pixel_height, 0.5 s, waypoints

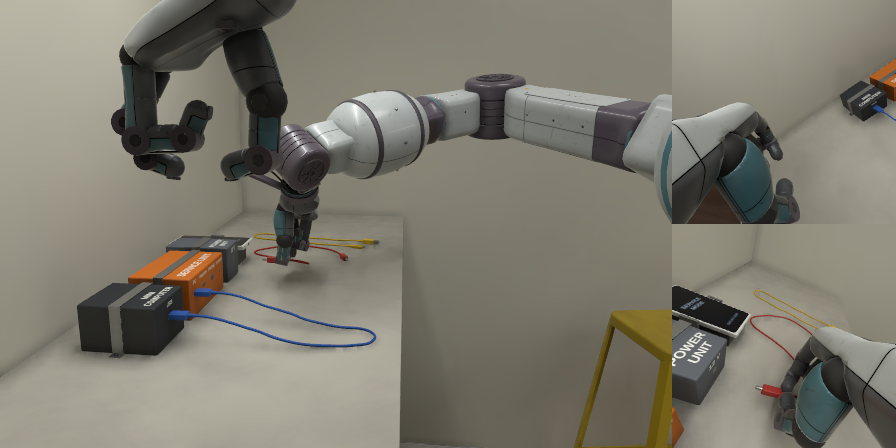R -93 304 1013, -17 98 4, 24 0 97, 0, tips 24 47 133, 28 67 135, 9 55 82. L -105 63 433, 0 100 0, 99 0 -17, 16, tips 24 -32 133, 25 -84 135, 9 -54 93. Base. Camera 337, 0 22 98, 100 0 0

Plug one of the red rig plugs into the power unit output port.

Rt501502499i501497498m500500500 L201180274500500500501t500501500i500500500m500500500 B500500500
